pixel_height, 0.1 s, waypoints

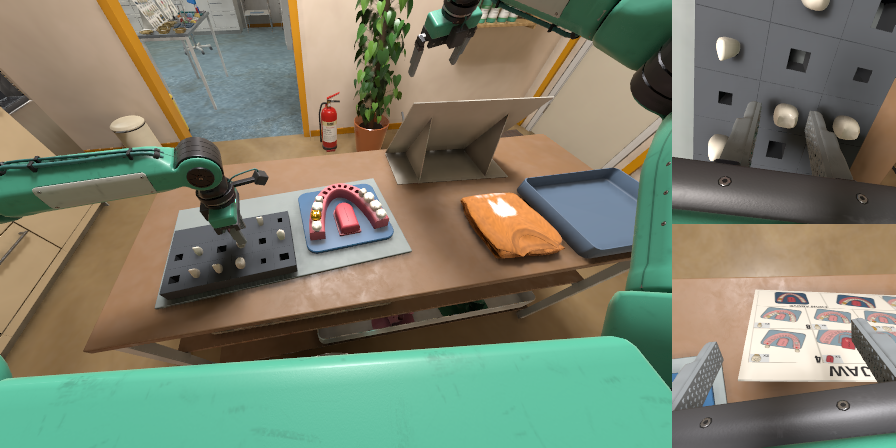R 260 203 707, 2 91 42, 95 -15 28, 110. L -238 451 332, 1 100 2, 28 1 -96, 38. Base. Camera 545, 0 78 62, 100 0 0

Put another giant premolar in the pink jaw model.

R432063341500500500500 L236234091499504501500 B500501500
